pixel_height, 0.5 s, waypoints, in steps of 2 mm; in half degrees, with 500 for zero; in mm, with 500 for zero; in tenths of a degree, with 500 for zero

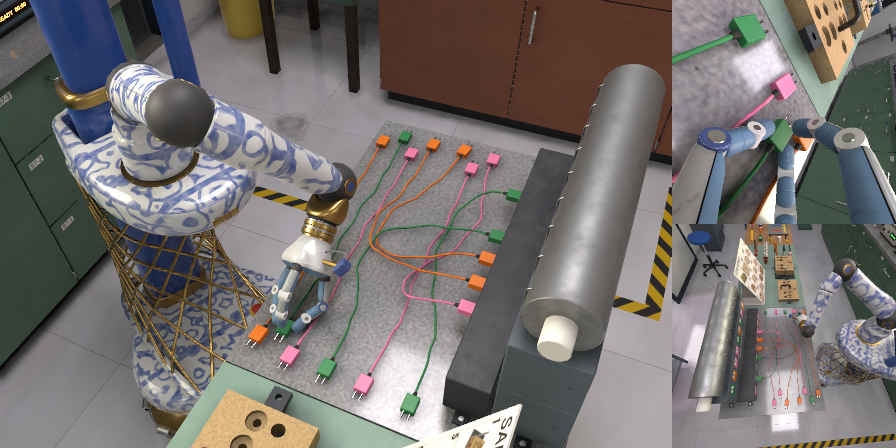R -140 934 655, -37 56 -74, -90 -42 13, 23, tips 0 -19 147, 16 9 146, -17 12 147. Base. Camera 1754, -4 73 68, 100 6 0

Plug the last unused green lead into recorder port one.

R286319410500500500477t500519492i481489489m523485486 B500500500
